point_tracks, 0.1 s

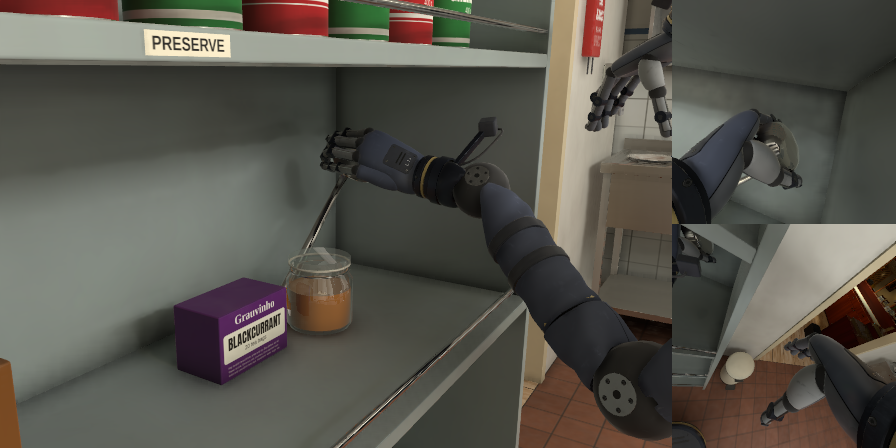R 429 -144 924, 0 97 24, -53 -20 82, 96, tips 15 -12 123, 21 106 124, 4 106 125, -13 107 122, -28 104 102. L 31 -96 967, -44 9 89, 77 56 32, 71, tips 13 -4 126, 20 -98 126, 5 -83 126, -12 -89 122, -27 -89 109. Camera 339, 0 -97 -24
0: (636.5, 39.8, 0.895)
1: (665.0, 127.9, 0.876)
2: (592.7, 122.0, 0.971)
3: (0.015, -0.012, 0.123)
4: (0.021, 0.106, 0.124)
5: (0.004, 0.106, 0.125)
6: (-0.013, 0.107, 0.122)
7: (-0.028, 0.104, 0.102)
10: (396.5, 144.3, 0.860)
11: (377.4, 177.5, 0.981)
12: (332.8, 142.5, 0.952)
13: (0.013, -0.004, 0.126)
14: (0.020, -0.098, 0.126)
15: (0.005, -0.083, 0.126)
16: (-0.012, -0.089, 0.122)
17: (-0.027, -0.089, 0.109)

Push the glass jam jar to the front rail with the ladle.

0: (637.2, 39.8, 0.895)
1: (665.6, 128.0, 0.876)
2: (593.2, 122.1, 0.971)
10: (416.2, 143.6, 0.854)
11: (389.3, 175.1, 0.973)
12: (352.2, 145.6, 0.947)
13: (0.016, -0.022, 0.127)
14: (0.020, -0.087, 0.128)
15: (0.005, -0.071, 0.124)
17: (-0.027, -0.091, 0.109)
